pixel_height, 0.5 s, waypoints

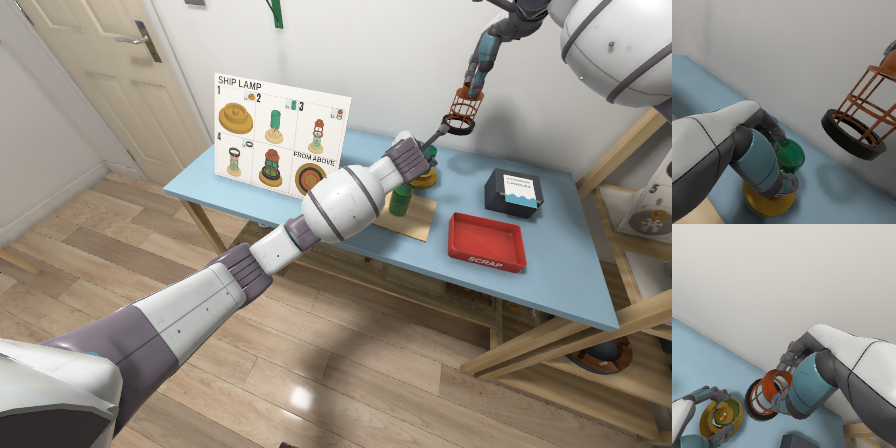R 346 280 673, -5 100 1, 32 1 95, 38, tips 21 27 153, 34 84 155, 9 85 154. L 270 479 654, 71 61 35, 45 0 -89, 51, tips 21 -20 153, 30 -90 155, 6 -91 155. Base. Camera 569, 0 78 62, 100 0 0

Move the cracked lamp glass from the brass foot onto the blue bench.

R473083290500500500486t502525494i498487497m500488496 L426142129500501500485t501484498i500510499m500506499 B500500500
